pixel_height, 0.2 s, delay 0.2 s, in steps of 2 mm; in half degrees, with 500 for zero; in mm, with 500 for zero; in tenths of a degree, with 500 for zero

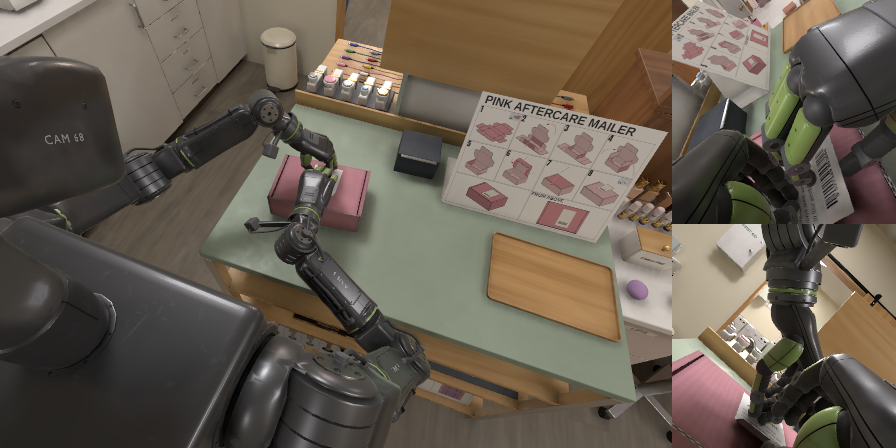R -13 621 517, 20 74 64, 9 -66 74, 22, tips 16 27 124, 21 63 125, 4 64 125, -12 64 121, -27 66 110. L -9 641 571, 6 100 0, -100 6 3, 0, tips 17 -41 122, 21 -54 123, 4 -56 123, -13 -60 122, -28 -63 109. Base. Camera 1580, 5 83 55, 100 -5 0

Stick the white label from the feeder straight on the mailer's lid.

R314190481500500500497t499503500i500500500m500499501r500500500l500500500 L317179463500500501500t499498500i500499501m500499501l500499500 B500500500
